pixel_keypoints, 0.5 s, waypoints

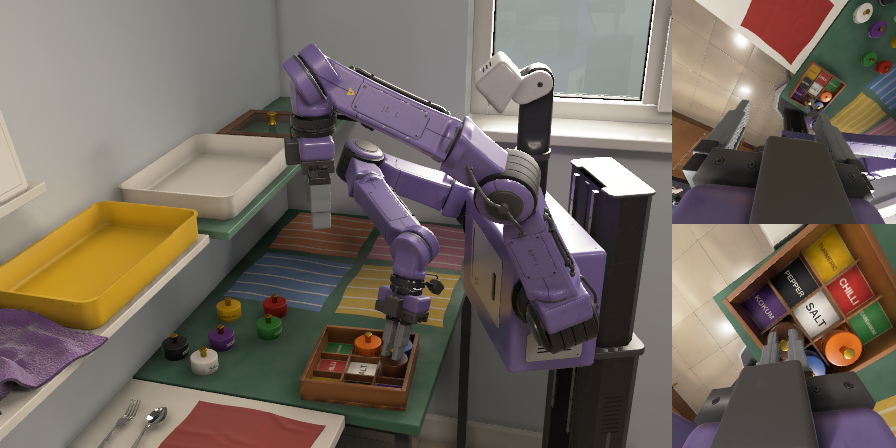R 112 250 1538, -19 97 15, -77 -24 59, 15. L -28 -26 1225, 3 91 41, -11 -41 91, 94. Base. Camera 1709, -3 -91 -41

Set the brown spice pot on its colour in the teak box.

R568609504560698507552693501 B500500500
